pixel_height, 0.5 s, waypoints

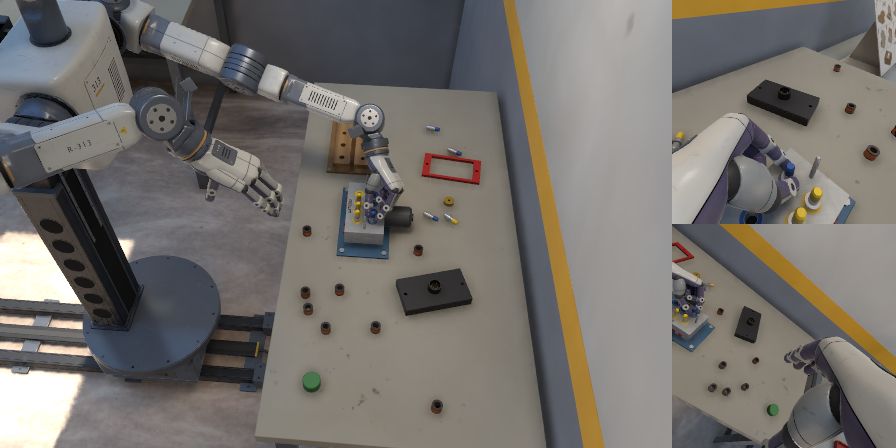R -160 772 692, 0 100 0, 100 0 -8, 96, tips 15 -12 123, 21 106 124, 4 106 125, -13 107 122, -28 104 102. L 89 1067 905, -37 76 -53, -82 -1 57, 0, tips 16 -37 124, 16 -60 127, 6 -45 63, -10 -42 56, -22 -41 51. Base. Camera 1144, 0 77 63, 100 0 0

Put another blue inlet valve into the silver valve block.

R243197372 L373205109506500495506t500505500i500497499m500501504r500502504l501502503 B500500500
